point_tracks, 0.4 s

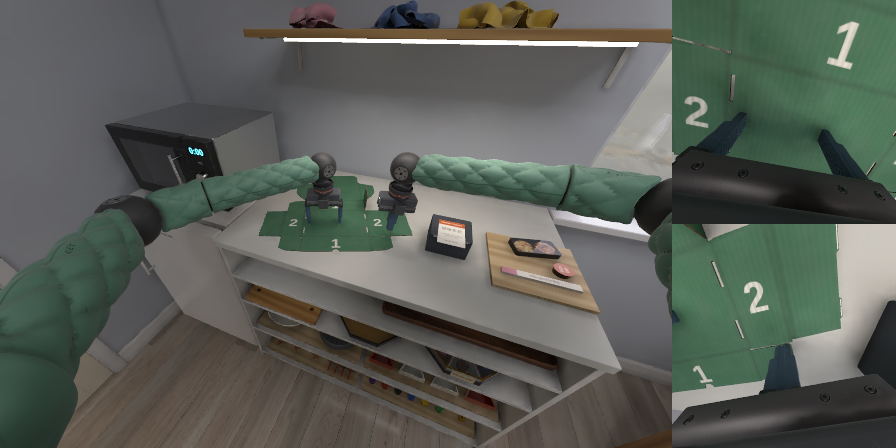R 179 7 822, -8 78 63, 100 6 5, 0. L -42 -17 904, 0 78 62, 100 0 0, 100. Base. Head 0 38. Camera 563, 0 -78 -62
0: (397.7, 194.3, 0.747)
1: (386.1, 224.8, 0.822)
2: (392.1, 225.2, 0.823)
10: (322.5, 190.0, 0.829)
11: (340.0, 218.4, 0.904)
12: (307.1, 218.5, 0.904)
base: (0.000, 0.000, 0.000)
head: (0.000, 0.663)

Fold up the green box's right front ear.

0: (402.5, 208.9, 0.741)
1: (393.2, 238.8, 0.816)
2: (399.3, 238.8, 0.816)
10: (322.8, 194.0, 0.838)
11: (340.1, 221.9, 0.913)
12: (307.5, 221.9, 0.913)
head: (-0.001, 0.665)
